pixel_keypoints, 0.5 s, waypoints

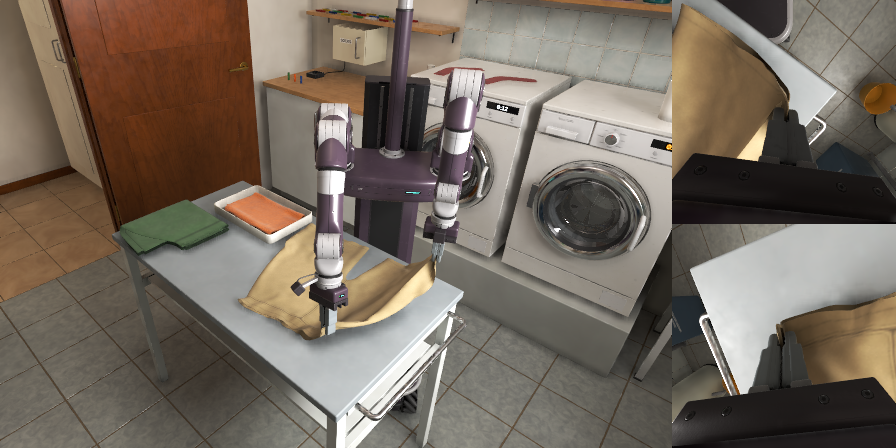R -20 267 1165, -1 96 29, -68 -22 70, 6. L 303 98 1364, -2 84 54, 95 18 -26, 3. Base. Camera 1727, 2 -84 -54

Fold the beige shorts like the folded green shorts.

R485571509488640501483636497 L593476493591529493586527494 B500500500
